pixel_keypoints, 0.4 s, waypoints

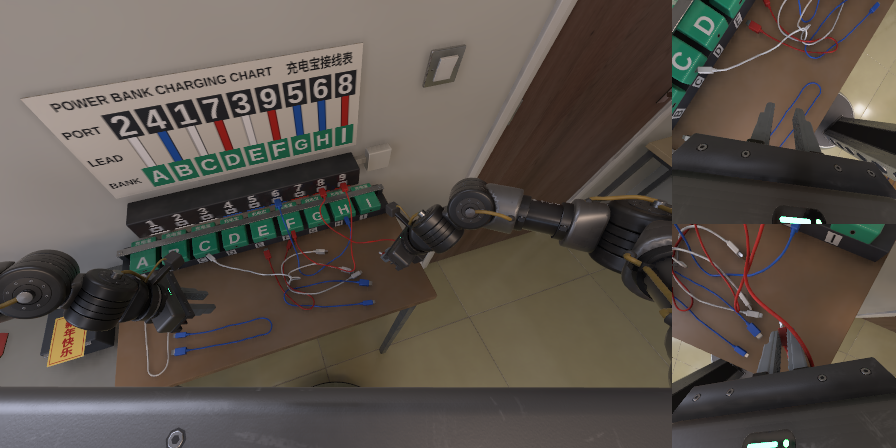R 133 78 769, -31 33 89, 60 -66 45, 11. L -283 168 651, 37 25 90, 62 65 -44, 27. Base. Head 0 56. Camera 771, 0 -56 -83

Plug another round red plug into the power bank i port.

R576500553553520558558515548 L319613500 B500500500 E501500
